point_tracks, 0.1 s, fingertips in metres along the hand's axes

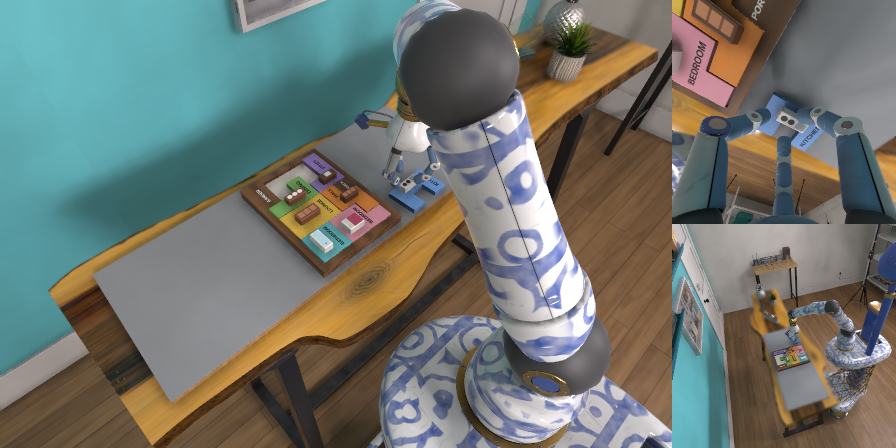R 136 -97 848, 1 64 77, 69 -56 45, 35, tips 0 -26 146, 22 13 146, -22 13 146. Base. Camera 658, -2 -64 -77
0: (411.1, 124.8, 0.756)
1: (394.9, 181.4, 0.836)
2: (412.2, 167.2, 0.860)
3 thumb: (0.000, -0.026, 0.146)
4 index: (0.022, 0.013, 0.146)
5 middle: (-0.022, 0.013, 0.146)
base: (0.000, 0.000, 0.000)

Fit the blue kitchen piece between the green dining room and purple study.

0: (412.4, 126.6, 0.759)
1: (396.1, 182.6, 0.839)
2: (413.6, 168.7, 0.864)
5 middle: (-0.022, 0.012, 0.147)
